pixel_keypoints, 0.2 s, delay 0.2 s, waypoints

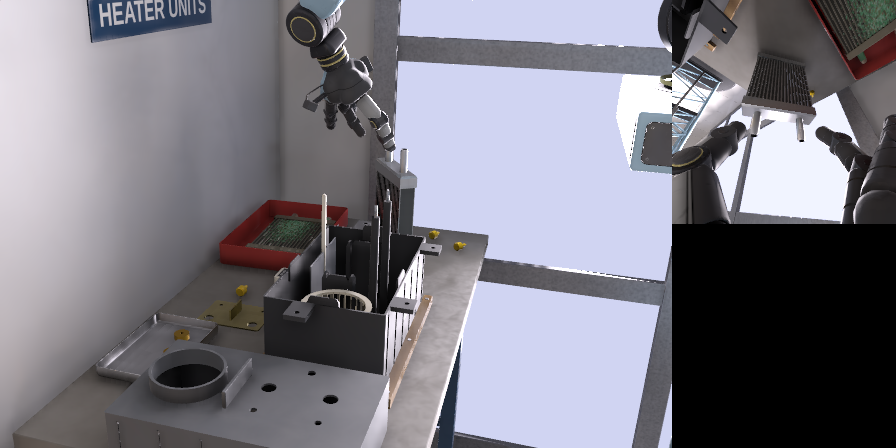R 75 -190 1490, 43 73 54, -46 -34 82, 95, tips 0 -64 176, 30 125 157, 0 54 178, -30 125 157. Base. Camera 651, 2 -94 -35

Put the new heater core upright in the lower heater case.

R541274489567358507526347480t500504500i500499500m500493500r500499500 B501500500
